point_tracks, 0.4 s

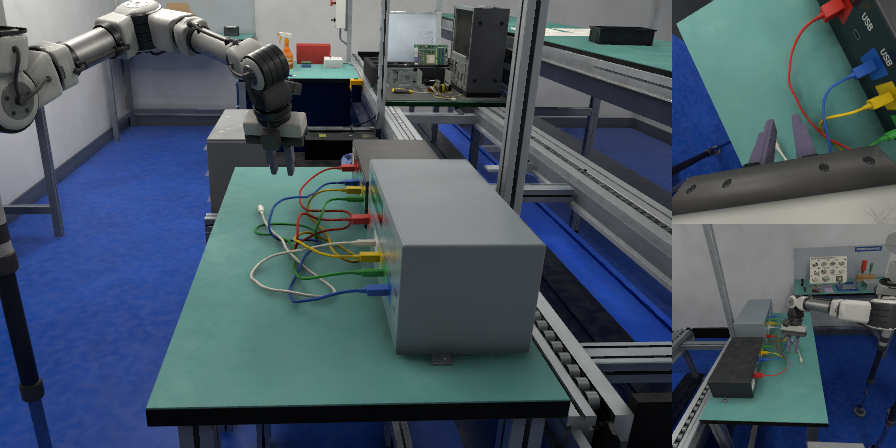R -106 -112 1194, 7 71 71, 98 8 -18, 23. Base. Camera 428, 2 -93 -37
0: (273.0, 116.5, 1.109)
1: (271.0, 166.0, 1.198)
2: (291.9, 167.4, 1.190)
base: (0.000, 0.000, 0.000)

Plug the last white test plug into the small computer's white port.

0: (264.5, 130.2, 1.088)
1: (255.0, 180.9, 1.169)
2: (277.1, 180.4, 1.174)
